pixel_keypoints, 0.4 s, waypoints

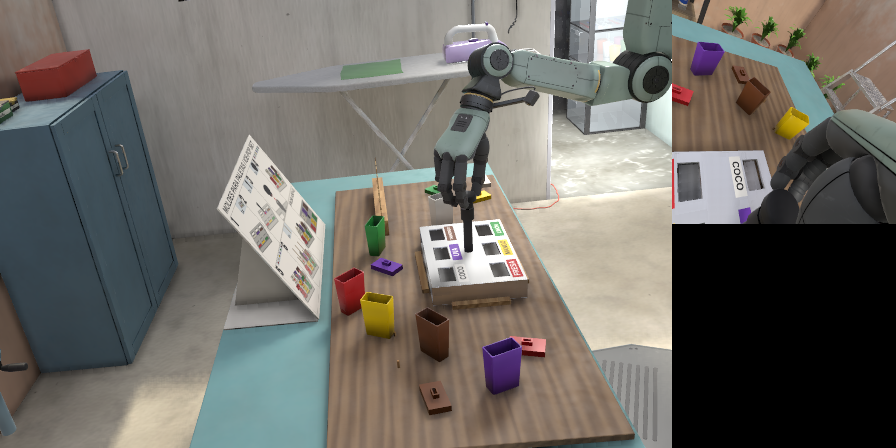R 262 -60 1284, 12 89 45, -68 40 -61, 40, tips 19 26 149, 31 85 150, 8 86 150, -13 48 80. Base. Camera 724, -12 -89 -44

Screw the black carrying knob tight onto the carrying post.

R626369500629444508630464492t500500500i500500500m500500500r500501499 B500500500
